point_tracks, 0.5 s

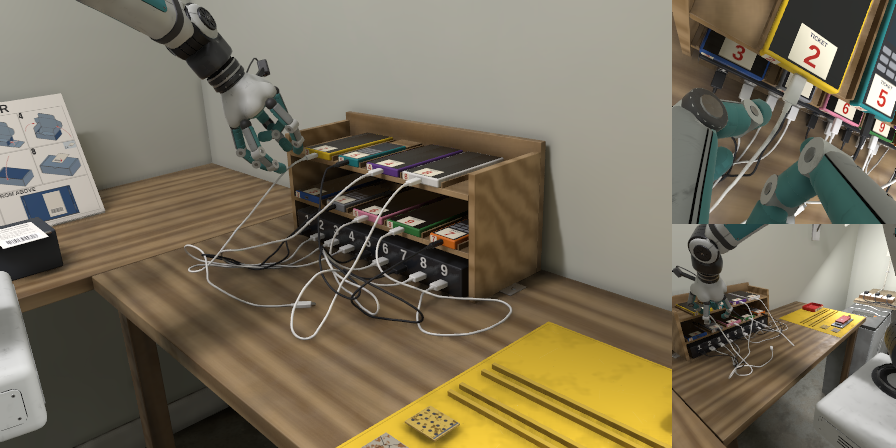R -84 -132 1147, 59 68 44, 25 36 -90, 49, tips 0 -28 147, -20 7 93, 12 17 147, -29 40 147, -46 -15 147. Base. Camera 459, -7 -94 -34
0: (242.5, 94.8, 1.095)
1: (283.6, 142.6, 1.179)
2: (290.8, 152.8, 1.116)
3: (0.000, -0.028, 0.147)
4: (-0.020, 0.007, 0.093)
5: (0.012, 0.017, 0.147)
6: (-0.029, 0.040, 0.147)
7: (-0.046, -0.015, 0.147)
base: (0.000, 0.000, 0.000)

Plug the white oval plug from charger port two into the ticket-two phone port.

0: (247.3, 96.3, 1.095)
1: (286.3, 143.5, 1.182)
2: (295.5, 153.8, 1.123)
3: (0.000, -0.025, 0.147)
5: (0.011, 0.016, 0.147)
